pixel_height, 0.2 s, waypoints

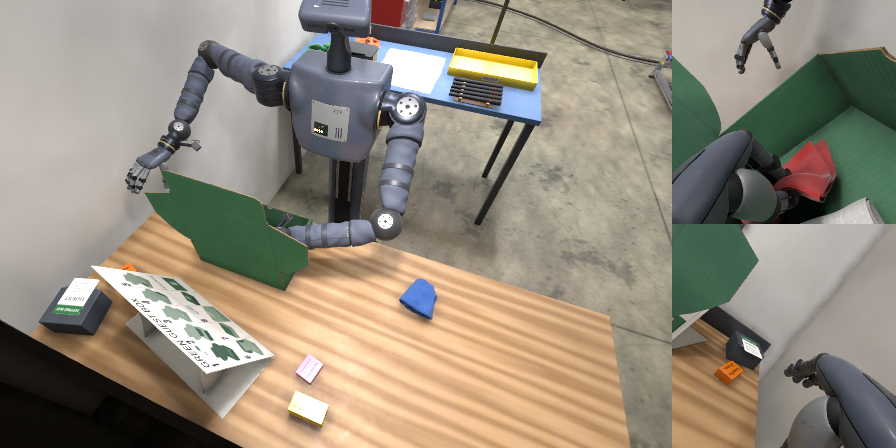R -608 800 826, -25 85 -47, -40 -53 -75, 96, tips 15 -12 123, 21 106 124, 4 106 125, -13 107 121, -28 105 102. L -296 925 672, -33 93 13, 87 36 -34, 1, tips 15 -36 126, 21 -51 126, 3 -54 126, -13 -49 122, -28 -50 110. Base. Camera 962, 2 76 65, 100 -2 0

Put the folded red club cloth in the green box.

R151186162t500500500i500500500m500500500r500500500l500500500 L243246038499500497522t500513499i500480500m501487499r500481500l499479500 B500500500
